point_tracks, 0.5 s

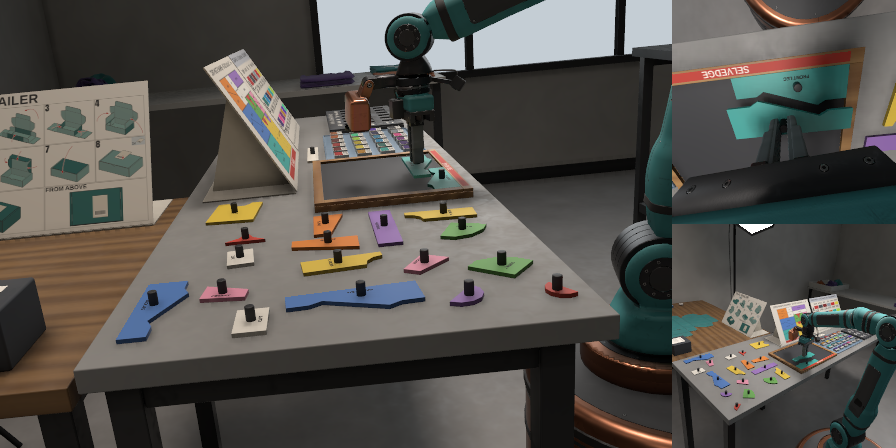R 156 -131 1284, 9 95 30, 15 28 -95, 11. Camera 331, -9 -95 -30
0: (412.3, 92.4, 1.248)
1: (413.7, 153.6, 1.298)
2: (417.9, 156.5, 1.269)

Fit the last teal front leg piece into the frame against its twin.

0: (412.9, 103.9, 1.253)
1: (414.4, 164.5, 1.302)
2: (418.2, 167.4, 1.276)
